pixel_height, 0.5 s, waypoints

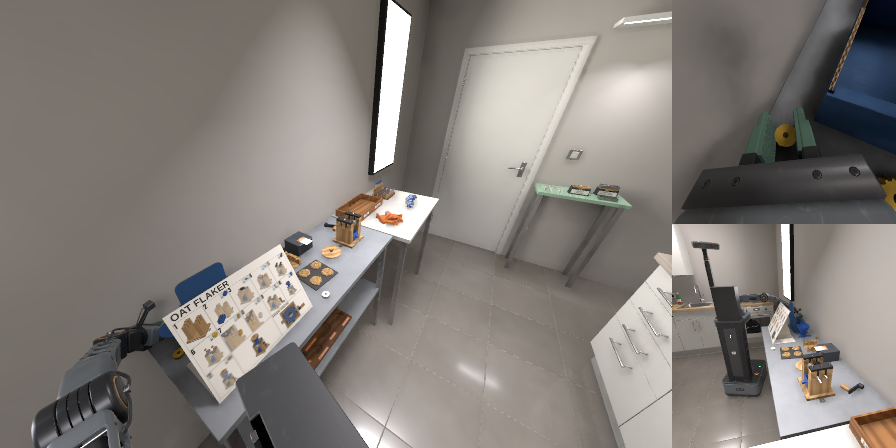R -639 736 537, 3 59 81, 100 -1 -4, 25. Base. Head -130 29. Camera 772, 0 49 87, 100 0 0

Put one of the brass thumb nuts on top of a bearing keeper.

R155294212502491500475 B500500500
